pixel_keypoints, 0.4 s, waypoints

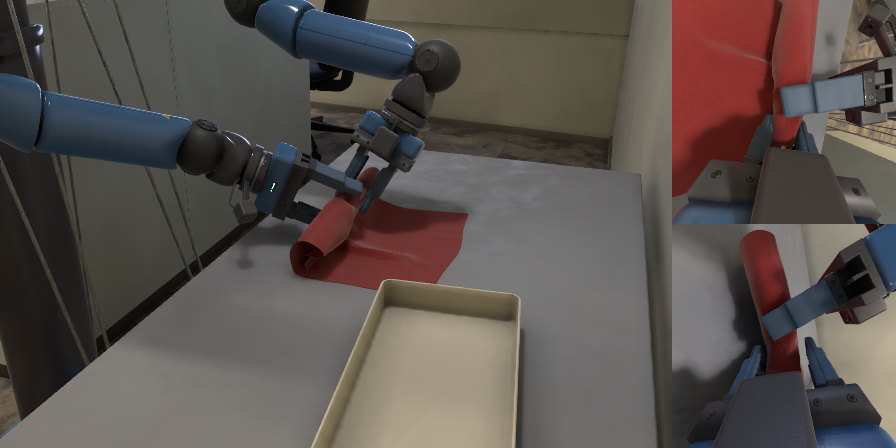R 12 -26 981, 92 37 15, 39 -76 -52, 58. L 28 -40 1015, -51 84 21, -83 -54 13, 32. Base. Camera 428, -1 -91 -41

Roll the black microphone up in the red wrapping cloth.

R430427502503483488512455510 L560354499506445498529468499 B500499500
